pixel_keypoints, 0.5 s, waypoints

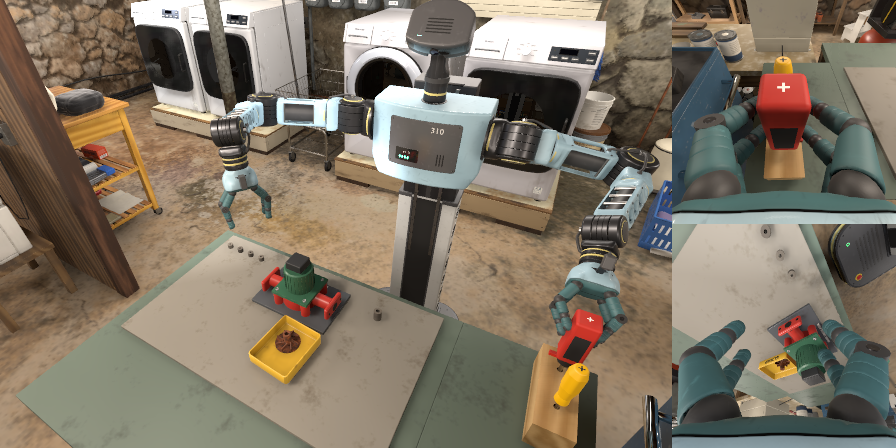R -228 -20 990, 11 89 44, 91 -27 32, 80, tips 19 -48 131, 19 48 131, -19 48 131, -19 -48 132. L 448 197 694, -44 83 -34, -86 -29 41, 35, tips 19 25 130, 19 -26 131, -19 -26 131, -19 26 131. Base. Camera 766, -2 -80 -60

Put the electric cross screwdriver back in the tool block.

R402422500393495500430480500t500500500i500500500m500501500r500500500 L765537484723606496784637469t500527500i500475499m500474499r500526499 B500500500
